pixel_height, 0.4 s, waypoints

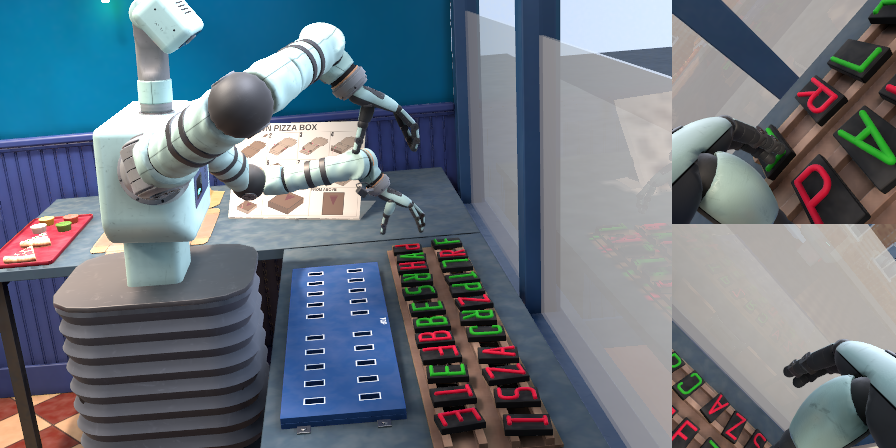R 60 316 1430, 0 100 0, 100 0 2, 81, tips 13 -10 103, 18 89 104, 3 90 105. L 115 666 2020, -1 100 0, -100 -1 1, 81, tips 13 9 104, 18 -87 105, 3 -89 105. Base. Camera 743, -2 30 95, 100 8 0

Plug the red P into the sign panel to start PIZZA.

R383145427500500500500 L406236055500500499500t500500500i500499500m500500500 B500500500
